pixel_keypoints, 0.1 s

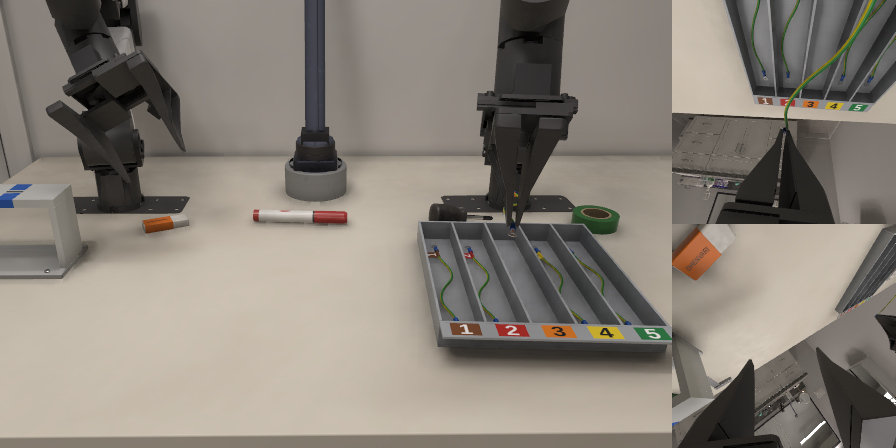R -227 -81 737, 46 84 -27, 88 -48 -1, 75. L 169 -9 569, -10 99 -12, 98 8 -20, 5. Camera 344, 0 -92 -40

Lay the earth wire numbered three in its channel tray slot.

R281288500 L704304515715483516693482510
